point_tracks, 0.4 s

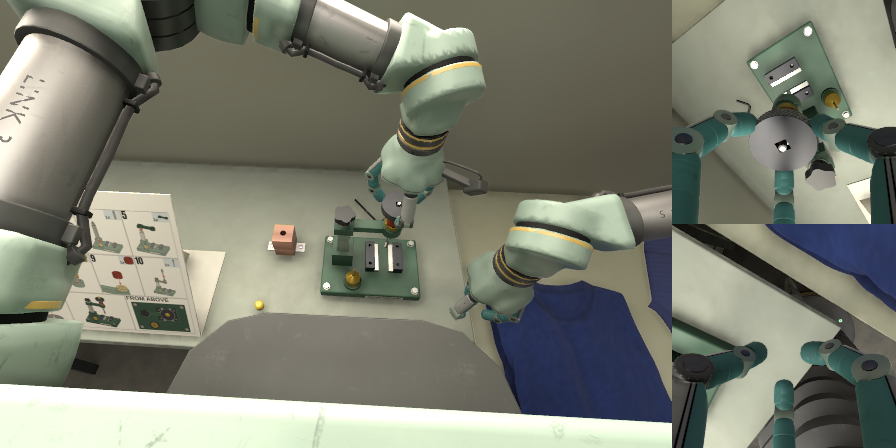R 241 143 553, -1 56 83, -7 83 -56, 34, tips 0 -25 147, 22 12 147, -21 12 147. L 107 -33 531, 0 50 87, -6 86 -50, 52, tips 0 33 146, 30 -17 146, -30 -17 146. Base. Head 3 56. Camera 648, 0 -56 -83
0: (503.2, 276.2, 0.453)
1: (469.7, 290.1, 0.568)
2: (475.0, 319.8, 0.538)
3: (0.000, -0.025, 0.147)
4: (0.022, 0.012, 0.147)
5: (-0.021, 0.012, 0.147)
10: (413.8, 154.6, 0.427)
11: (399.4, 222.0, 0.513)
12: (397.8, 186.4, 0.549)
13: (0.000, 0.033, 0.146)
14: (0.030, -0.017, 0.146)
15: (-0.030, -0.017, 0.146)
base: (0.000, 0.000, 0.000)
head: (0.051, 0.978)

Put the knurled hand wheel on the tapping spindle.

0: (503.2, 276.1, 0.454)
1: (469.7, 290.0, 0.568)
2: (475.0, 319.8, 0.538)
5: (-0.022, 0.013, 0.147)
10: (412.5, 157.3, 0.432)
11: (398.3, 219.9, 0.521)
12: (397.1, 191.6, 0.550)
13: (0.000, 0.019, 0.142)
14: (0.011, -0.009, 0.139)
15: (-0.012, -0.007, 0.140)
